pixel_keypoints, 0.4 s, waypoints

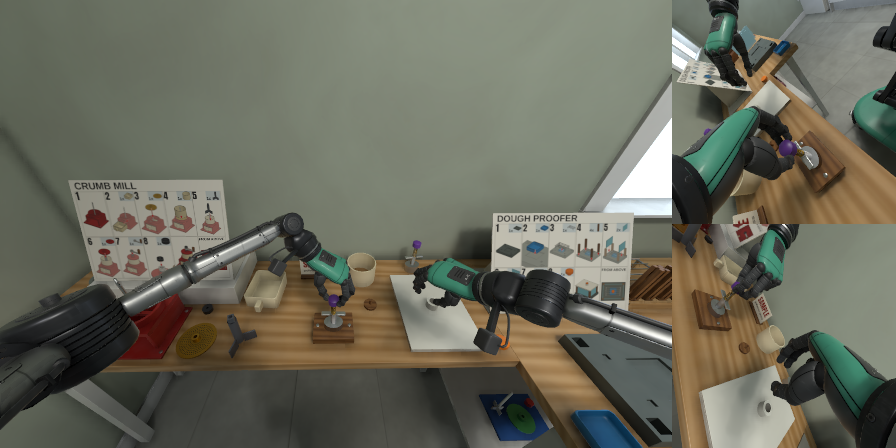R 219 164 525, 0 57 82, -68 -60 42, 29, tips 15 25 124, 24 69 125, 7 69 126, -9 40 66, -21 39 59. L -7 187 563, 0 84 54, -98 -11 18, 19, tips 13 -30 124, 24 -64 125, 6 -64 125, -10 -43 56, -22 -42 51. Base. Camera 595, 0 -84 -54

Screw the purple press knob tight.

R613572501603616498582590503t500499500i500499500m500501500r500500499l500501500 L495557502491610495501610507t500501500i500500500m500500499r500501500l500500500 B500500500
